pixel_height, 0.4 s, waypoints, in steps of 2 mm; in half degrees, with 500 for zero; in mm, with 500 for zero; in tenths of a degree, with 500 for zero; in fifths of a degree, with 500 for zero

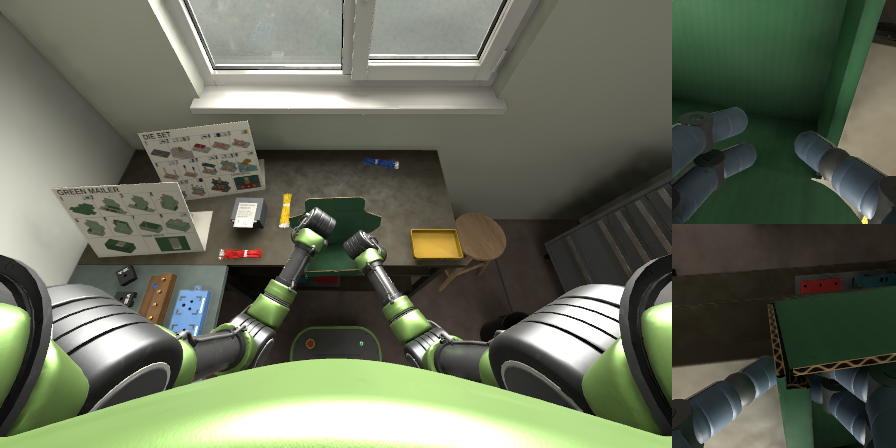R 118 930 317, -10 99 8, -99 -10 -3, 3, tips 0 -10 142, 12 10 145, -12 10 145. L -85 854 368, 14 97 18, -99 16 -6, 25, tips 0 15 145, 12 -30 146, -12 -24 147. Base. Head 0 62. Camera 1700, 0 88 47, 100 0 0

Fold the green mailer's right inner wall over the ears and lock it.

R365263384500500500497t500517491i500484492m500484493 L341243424495509449483t500497501i500518500m500512500 B500500500
